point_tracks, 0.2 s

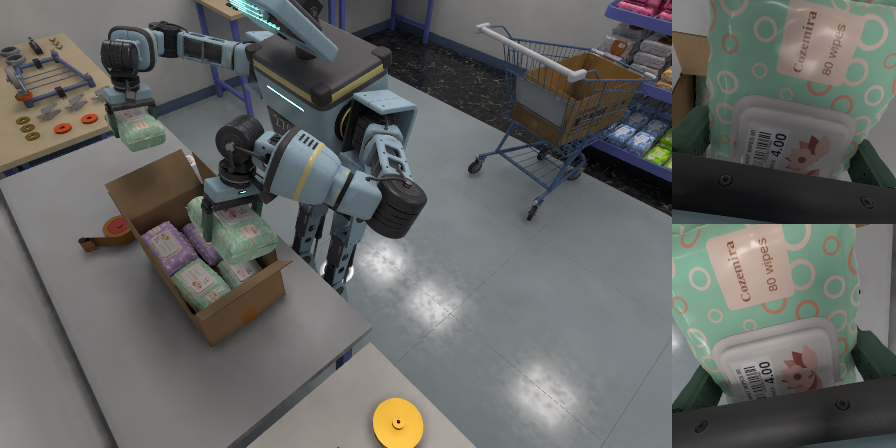R -581 -276 1181, -13 76 64, -75 34 -56, 95. L -219 10 854, -23 79 57, -74 24 -63, 97. Base. Camera 1098, -1 -68 -73
0: (126.3, 87.7, 1.105)
1: (154.3, 123.8, 1.214)
2: (113.5, 132.2, 1.149)
10: (235.5, 178.9, 0.786)
11: (204.3, 234.9, 0.818)
12: (254.6, 221.0, 0.891)
base: (0.000, 0.000, 0.000)

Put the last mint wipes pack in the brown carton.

0: (126.2, 86.9, 1.104)
1: (153.6, 123.3, 1.211)
2: (114.1, 131.3, 1.149)
10: (235.8, 177.9, 0.785)
11: (205.4, 233.8, 0.818)
12: (253.9, 220.5, 0.889)
